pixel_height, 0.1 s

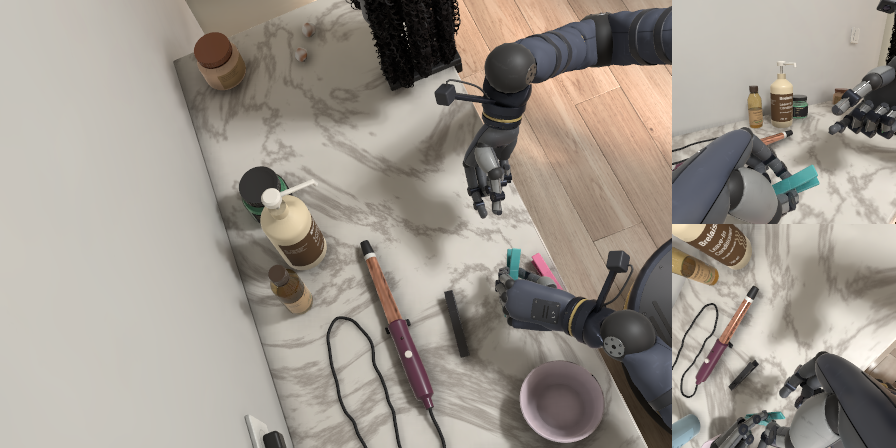R 0 1194 534, 8 38 -92, -46 84 30, 18, tips 15 24 124, 15 70 126, 7 43 74, -10 40 66, -22 39 60. L 28 1259 446, -25 71 66, 95 32 2, 2, tips 15 -34 124, 16 -57 126, 7 -44 67, -10 -42 59, -21 -41 53. Camera 1338, -19 90 40, 98 20 0

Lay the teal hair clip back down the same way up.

R488207144500500500499t500500500i500500499m500500500r500500500l500500500 L517276057486500486498t501494498i501506498m500500500r500500500l500500500
